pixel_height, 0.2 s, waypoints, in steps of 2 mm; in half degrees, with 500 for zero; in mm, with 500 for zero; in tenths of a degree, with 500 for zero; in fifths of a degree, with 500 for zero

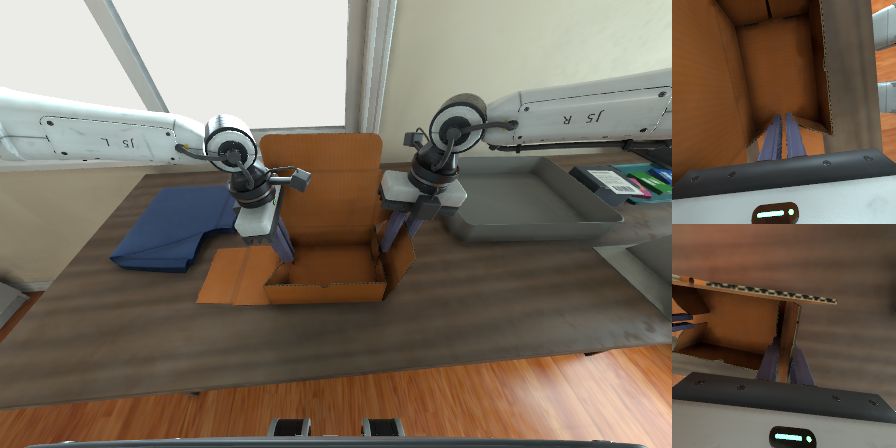R 119 379 293, -15 99 0, 99 15 2, 17. L -107 404 289, 14 99 1, 2 0 -100, 8. Base. Head 0 47. Camera 1277, 0 73 68, 100 0 0

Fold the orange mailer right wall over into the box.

R398244448500500486529 L286254435500500500501 B500500500 E499499
